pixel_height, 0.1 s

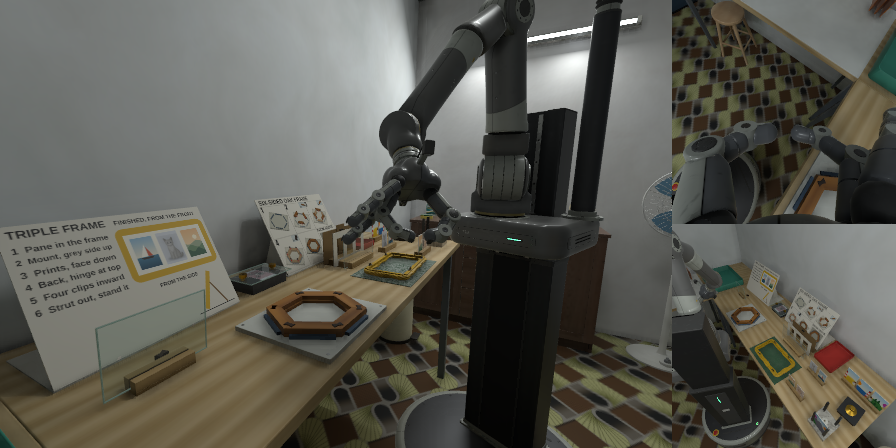R 150 115 545, 0 74 -67, -99 -7 -8, 16, tips 0 -21 158, 30 124 157, 0 19 160, -30 125 157. Base. Camera 361, 0 16 99, 100 0 0

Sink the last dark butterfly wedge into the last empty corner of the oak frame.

R419239245500500500501t500500500i500500500m500500500r500501500 B558501528
